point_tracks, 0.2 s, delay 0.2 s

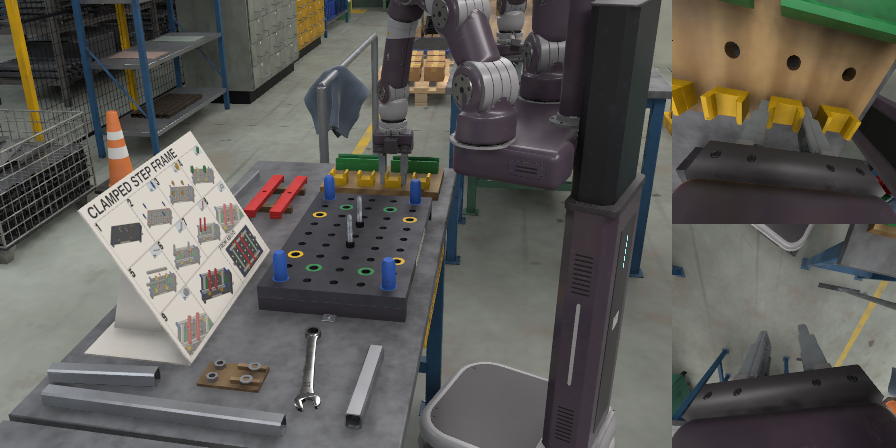R 471 -377 1959, 3 91 41, -99 8 -11, 40. L 145 -115 1785, 4 92 40, 98 5 -21, 41. Base. Camera 643, -3 -91 -40
0: (508.2, 42.5, 1.910)
1: (515.7, 86.0, 1.962)
2: (494.8, 87.3, 1.956)
10: (392.2, 131.1, 1.737)
11: (404.7, 177.6, 1.778)
12: (380.4, 176.7, 1.791)
base: (0.000, 0.000, 0.000)

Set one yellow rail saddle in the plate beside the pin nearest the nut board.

0: (508.1, 42.5, 1.910)
1: (515.6, 86.0, 1.962)
2: (494.7, 87.3, 1.956)
10: (392.2, 121.6, 1.728)
11: (402.8, 168.6, 1.770)
12: (382.4, 167.9, 1.781)
